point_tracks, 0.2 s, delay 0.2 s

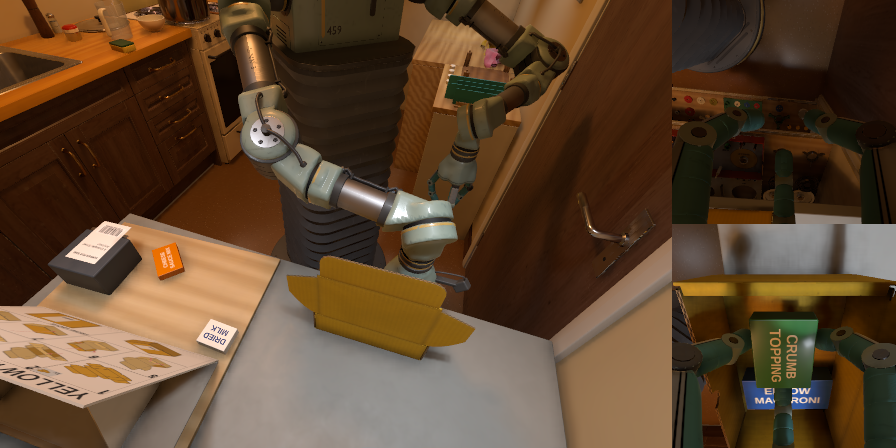R 133 166 653, -3 69 72, -73 48 -48, 57, tips 0 -37 146, 32 18 146, -31 17 146. L 296 -58 856, -3 70 72, 95 -20 23, 41, tips 0 29 146, 24 -14 147, -25 -15 147. Base. Camera 649, 3 -69 -72
0: (410.8, 269.4, 0.566)
1: (410.7, 292.6, 0.672)
2: (387.1, 314.8, 0.635)
3: (0.000, -0.037, 0.146)
4: (0.032, 0.018, 0.146)
5: (-0.031, 0.017, 0.146)
10: (457.9, 164.9, 0.769)
11: (454.2, 199.6, 0.863)
12: (434.3, 203.7, 0.849)
13: (0.000, 0.029, 0.146)
14: (0.024, -0.014, 0.147)
15: (-0.025, -0.015, 0.147)
base: (0.000, 0.000, 0.000)

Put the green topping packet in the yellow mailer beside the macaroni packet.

0: (406.3, 283.5, 0.600)
1: (404.5, 305.8, 0.702)
2: (386.3, 323.2, 0.671)
3: (0.000, -0.033, 0.145)
4: (0.028, 0.014, 0.145)
5: (-0.027, 0.015, 0.145)
10: (457.9, 164.8, 0.770)
11: (454.2, 199.5, 0.863)
12: (434.2, 203.6, 0.849)
14: (0.025, -0.014, 0.147)
15: (-0.026, -0.015, 0.147)
